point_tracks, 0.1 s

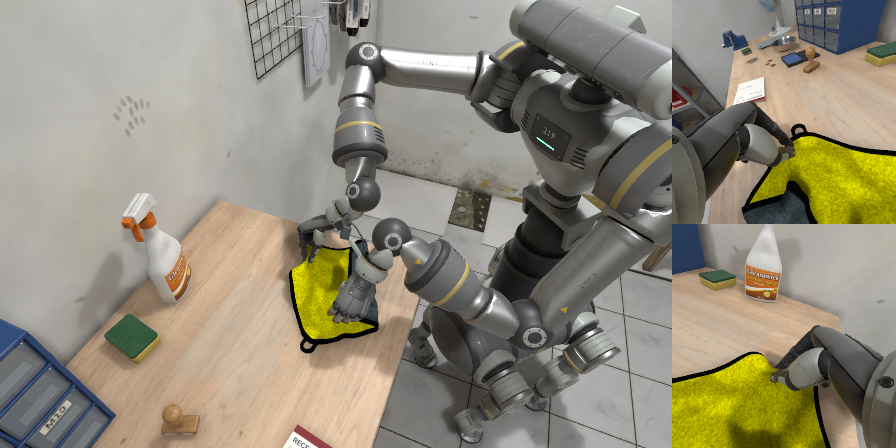R -66 75 927, -17 91 37, -90 -29 32, 0, tips 14 30 105, 14 44 106, 5 37 53, -8 36 47, -18 35 42. L -8 178 823, -39 53 75, 34 -68 65, 0, tips 12 -33 104, 15 -42 105, 5 -37 58, -8 -35 51, -18 -34 47. Camera 1653, -1 -71 -71
0: (314.2, 206.9, 0.883)
1: (310.2, 257.0, 0.924)
2: (302.6, 254.2, 0.931)
3: (0.014, 0.030, 0.105)
4: (0.014, 0.044, 0.106)
5: (0.005, 0.037, 0.053)
6: (-0.008, 0.036, 0.047)
7: (-0.018, 0.035, 0.042)
10: (356.4, 285.9, 0.733)
11: (332.9, 306.4, 0.830)
12: (329.6, 314.4, 0.817)
13: (0.012, -0.033, 0.104)
14: (0.015, -0.042, 0.105)
15: (0.005, -0.037, 0.058)
16: (-0.008, -0.035, 0.051)
17: (-0.018, -0.034, 0.047)

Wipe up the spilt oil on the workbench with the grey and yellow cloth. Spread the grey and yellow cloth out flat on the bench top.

0: (314.4, 207.1, 0.882)
1: (310.3, 257.0, 0.924)
2: (302.6, 254.2, 0.930)
3: (0.019, 0.071, 0.080)
4: (0.023, 0.007, 0.079)
6: (-0.009, 0.036, 0.047)
10: (356.1, 285.4, 0.734)
11: (332.8, 306.4, 0.830)
12: (329.5, 314.5, 0.817)
13: (0.013, -0.036, 0.103)
14: (0.015, -0.038, 0.104)
16: (-0.009, -0.035, 0.051)
17: (-0.018, -0.033, 0.047)
